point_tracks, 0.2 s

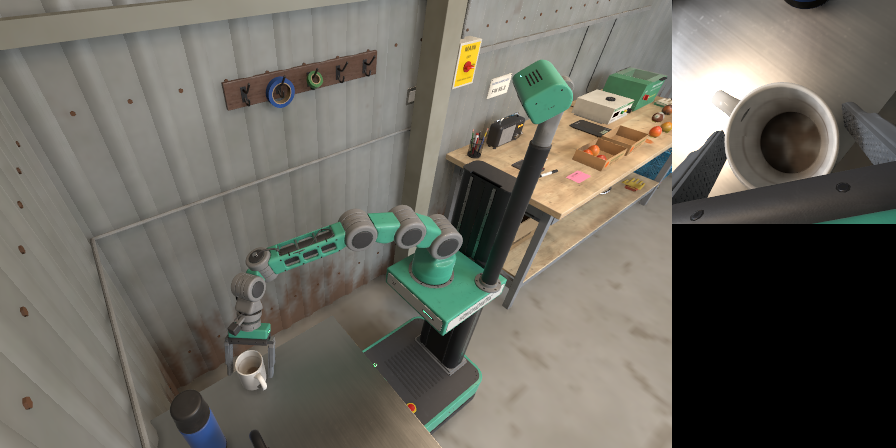R -251 433 1075, -2 98 19, -100 -3 6, 110. Camera 1075, -1 -77 -64
0: (248.7, 332.3, 1.053)
1: (271.5, 371.3, 1.072)
2: (228.1, 368.8, 1.079)

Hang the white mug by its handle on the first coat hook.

0: (248.8, 332.2, 1.054)
1: (264.8, 370.9, 1.073)
2: (234.8, 369.2, 1.078)
